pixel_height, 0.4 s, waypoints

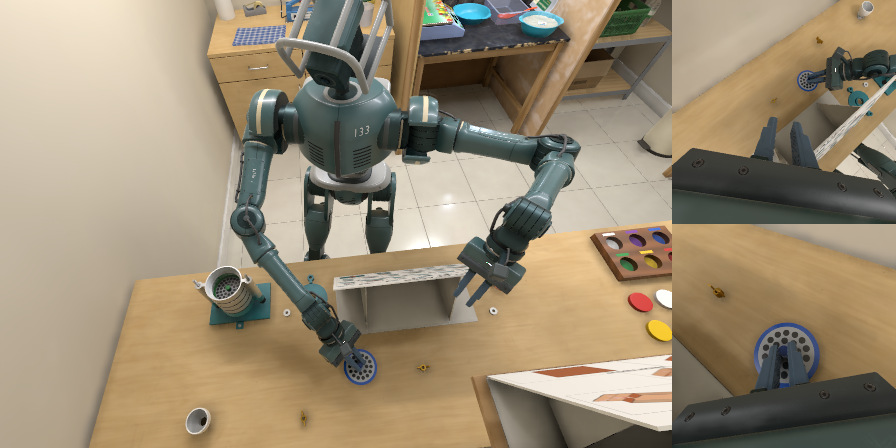R 10 959 175, 51 75 -42, -63 -1 -78, 12. L 241 665 254, -35 87 -34, -70 0 71, 20. Base. Camera 983, -5 83 56, 100 6 0

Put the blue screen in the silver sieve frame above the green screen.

R317346104500506499488 L464295319 B500500500
